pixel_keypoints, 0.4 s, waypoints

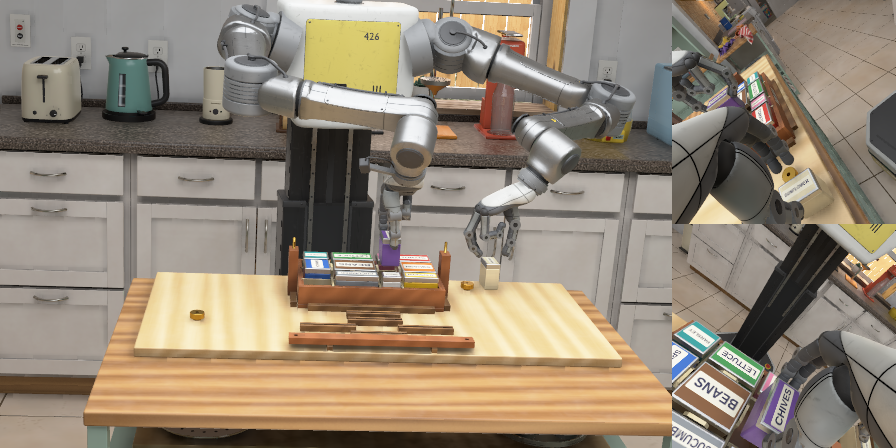R 105 24 2053, -5 96 27, -6 -27 96, 53, tips 13 15 134, 25 84 135, 7 84 135, -11 47 60. L 317 50 2157, -5 96 27, 99 2 12, 40, tips 14 -23 134, 26 -79 135, 7 -79 136, -11 -44 71. Base. Camera 715, 5 -96 -27

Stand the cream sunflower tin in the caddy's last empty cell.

R557437501554534505551520498t500520497i499490498m499490497r500500500 L658462502665548501639547502t500500500m500501500r500500500 B500500500
